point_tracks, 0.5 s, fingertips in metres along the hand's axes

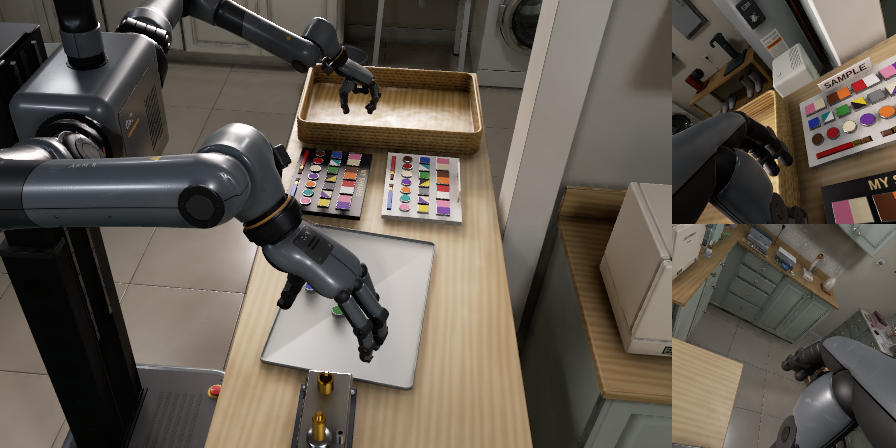R -7 108 787, -2 77 63, 91 27 -31, 96, tips 17 -13 122, 29 106 123, 6 107 125, -18 107 121. L 58 -302 1736, -3 77 64, -98 11 -18, 44, tips 16 -16 124, 26 -77 125, 6 -77 125, -13 -40 66. Base. Camera 1033, 2 -77 -63
0: (330.8, 237.3, 0.711)
1: (285.6, 299.6, 0.805)
2: (375.2, 330.7, 0.769)
3 thumb: (0.017, -0.013, 0.122)
4 index: (0.029, 0.106, 0.123)
5 middle: (0.006, 0.107, 0.125)
6 ring: (-0.018, 0.107, 0.121)
10: (359.7, 64.2, 1.660)
11: (345.1, 107.7, 1.730)
12: (369.1, 105.8, 1.742)
13 thumb: (0.016, -0.016, 0.124)
14 index: (0.026, -0.077, 0.125)
15 middle: (0.006, -0.077, 0.125)
16 ring: (-0.013, -0.040, 0.066)
base: (0.000, 0.000, 0.000)

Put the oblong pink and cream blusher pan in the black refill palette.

0: (331.3, 237.0, 0.711)
1: (286.1, 299.3, 0.805)
2: (375.6, 330.3, 0.769)
10: (359.8, 62.3, 1.669)
11: (346.4, 106.8, 1.736)
12: (369.2, 102.7, 1.755)
16 ring: (-0.013, -0.041, 0.066)
